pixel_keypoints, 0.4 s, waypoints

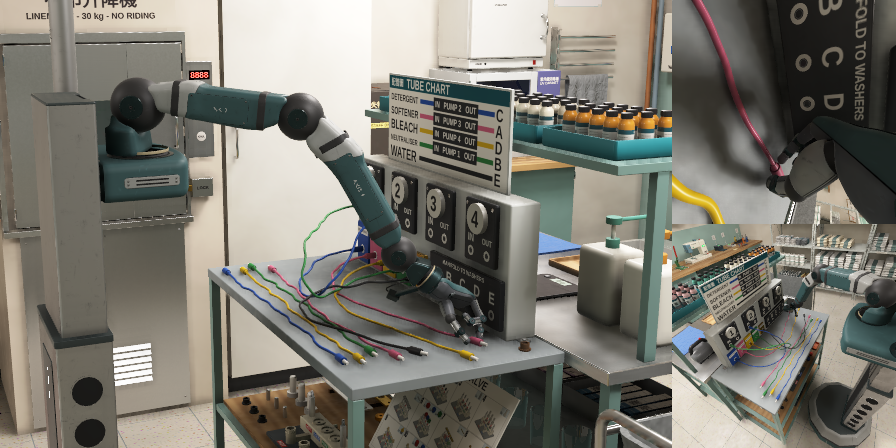R 291 240 2063, 34 89 -31, 83 -12 55, 11, tips 15 28 124, 15 65 125, 6 44 74. Camera 707, 0 -98 -22

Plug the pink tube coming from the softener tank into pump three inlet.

R614595499629673498642668500t500500500i500500500m500500500
